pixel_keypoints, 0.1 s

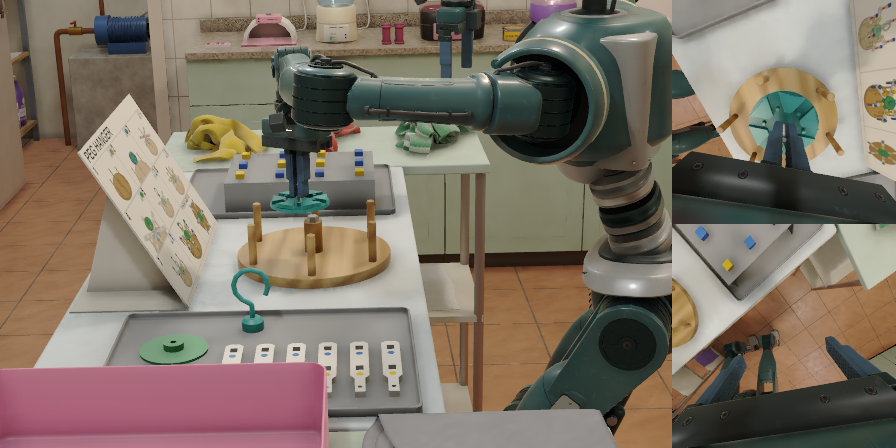R 238 -308 2204, 3 95 32, 43 -30 85, 110. L -62 -59 1885, 3 95 30, -85 -13 50, 6. Base. Camera 697, -3 -95 -32

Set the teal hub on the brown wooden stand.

R619174500 L470336518468436518478439519 B500500500
